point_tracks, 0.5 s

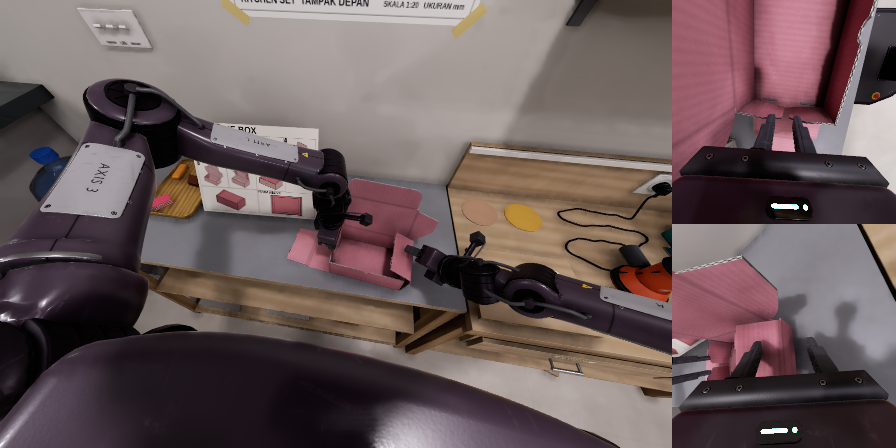R 233 88 635, -21 -11 97, 85 48 24, 63. L -8 52 678, 2 52 86, -26 83 -49, 25. Base. Head 13 54. Camera 654, 0 -58 -81
0: (447.8, 267.0, 0.519)
1: (406.6, 247.4, 0.625)
2: (429.1, 260.6, 0.646)
10: (330.7, 219.0, 0.575)
11: (330.2, 246.8, 0.667)
12: (334.1, 233.9, 0.689)
base: (0.000, 0.000, 0.000)
head: (0.220, 0.949)

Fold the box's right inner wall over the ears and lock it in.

0: (429.2, 263.6, 0.531)
1: (395.5, 247.8, 0.643)
2: (414.1, 257.4, 0.655)
10: (330.6, 220.5, 0.580)
11: (329.9, 248.2, 0.671)
12: (333.9, 235.1, 0.694)
